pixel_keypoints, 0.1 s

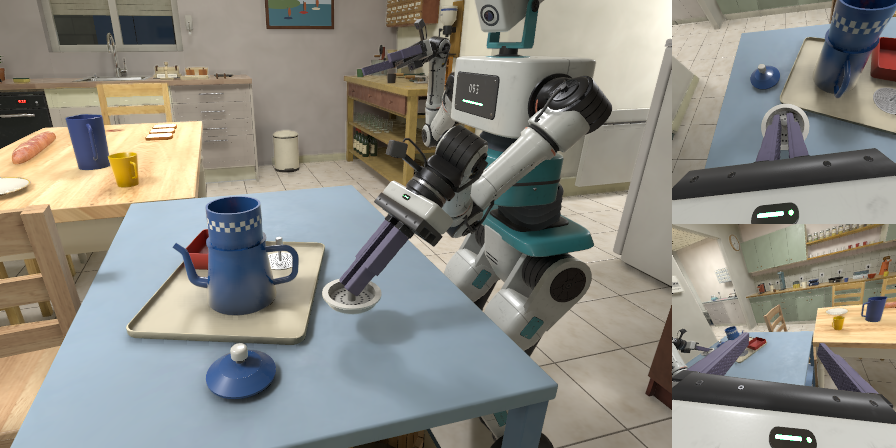R 130 -487 1328, -81 38 -44, -48 -2 88, 128. L 25 90 667, -63 77 4, -37 -35 86, 11. Camera 1254, 0 -93 -38

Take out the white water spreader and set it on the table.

R570249500 L569530516518614507524624522
